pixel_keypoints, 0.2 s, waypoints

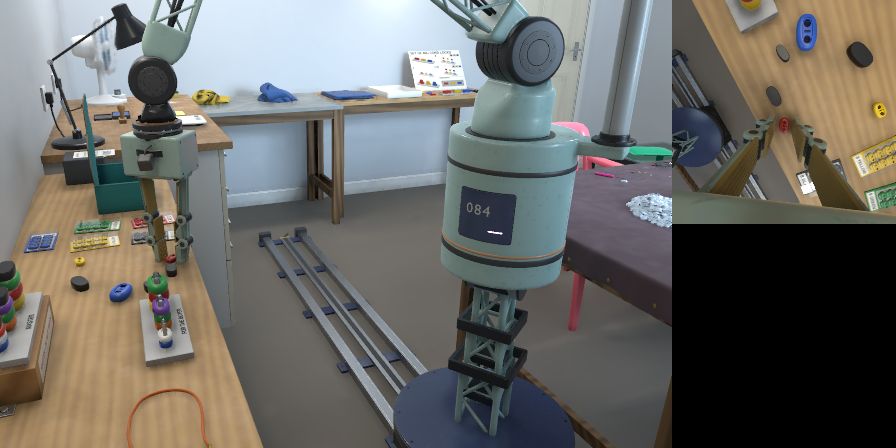R -335 52 1159, 0 93 36, -98 -8 20, 34. Base. Camera 485, 0 -94 -35

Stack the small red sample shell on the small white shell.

R329453500343537502328535498 B500500500
